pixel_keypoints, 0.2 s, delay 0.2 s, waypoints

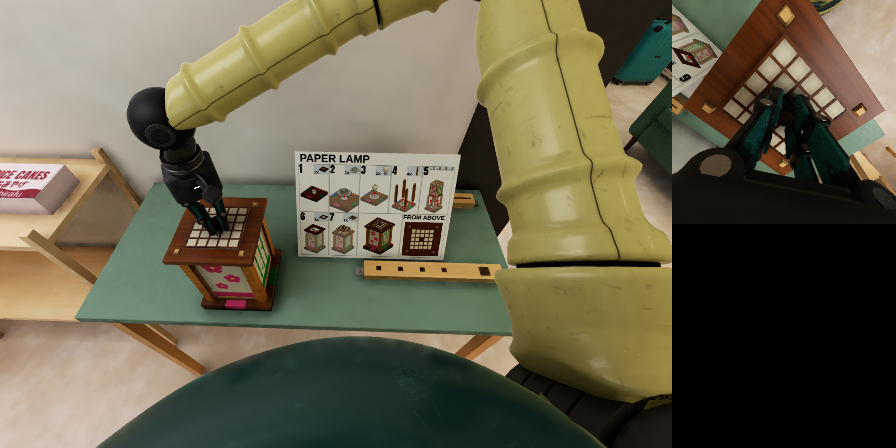R -250 -10 615, 0 61 79, -89 37 -28, 15. Base. Head -15 52. Camera 745, 0 -62 -78

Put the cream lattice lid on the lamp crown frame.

R357428500394483506363500493 B500500500
